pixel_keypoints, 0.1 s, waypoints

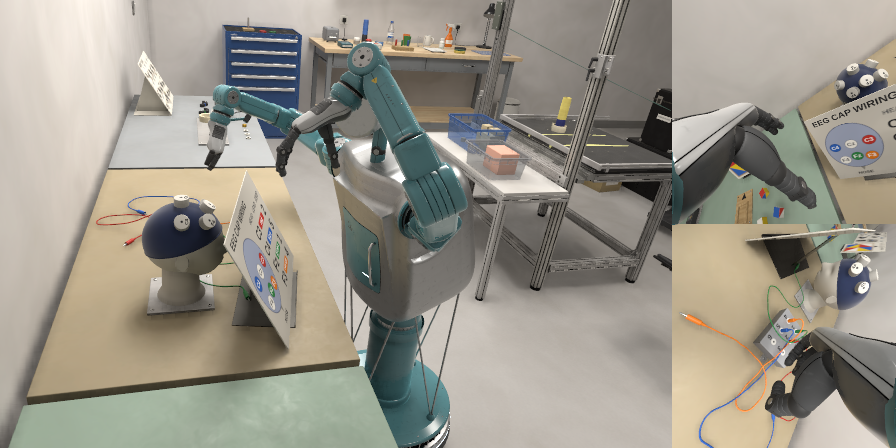R -404 -191 1654, -45 65 61, 6 70 -71, 16, tips 17 25 106, 17 69 107, 7 43 74. L -54 -116 1026, -8 89 45, 89 -13 43, 96, tips 15 12 123, 21 -106 124, 4 -106 125. Base. Camera 793, 8 -89 -45

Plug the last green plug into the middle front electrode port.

R389379492378421487378428492t500499501i499500500m500500499 L476322500498408500445415500 B500499500
